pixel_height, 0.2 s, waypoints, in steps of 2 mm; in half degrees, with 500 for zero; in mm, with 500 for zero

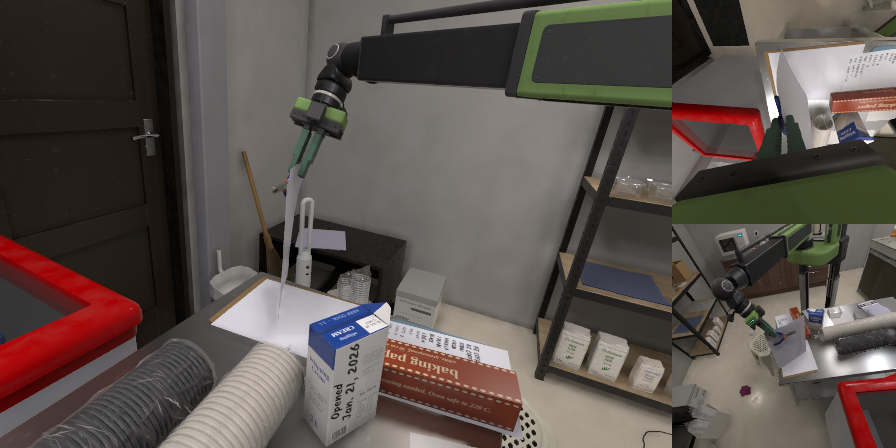R -66 168 760, -31 87 -38, 94 21 -28, 11. Camera 1263, 3 35 94, 100 -8 0

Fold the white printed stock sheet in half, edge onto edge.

R297173543500500500489
